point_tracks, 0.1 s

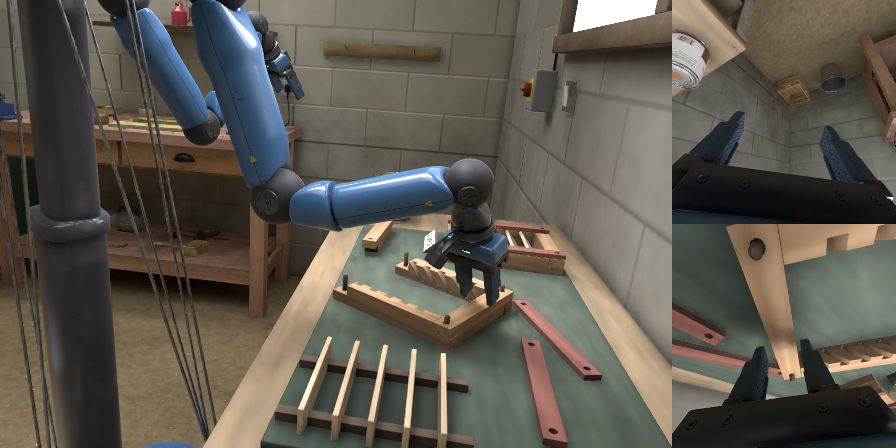R 252 118 940, 22 81 55, -72 -25 65, 41. L -142 -402 1614, 36 62 70, -65 -37 66, 94. Base. Camera 1388, 6 -95 -30
0: (473.1, 236.0, 0.874)
1: (494.1, 296.1, 0.920)
2: (463.0, 284.8, 0.960)
10: (270.3, 56.3, 1.531)
11: (277.0, 86.0, 1.652)
12: (299.4, 93.6, 1.576)
base: (0.000, 0.000, 0.000)

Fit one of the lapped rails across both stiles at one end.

0: (484.4, 226.6, 0.895)
1: (489.6, 287.1, 0.945)
2: (478.9, 283.3, 0.959)
10: (270.4, 56.4, 1.531)
11: (277.1, 86.1, 1.652)
12: (299.5, 93.7, 1.577)
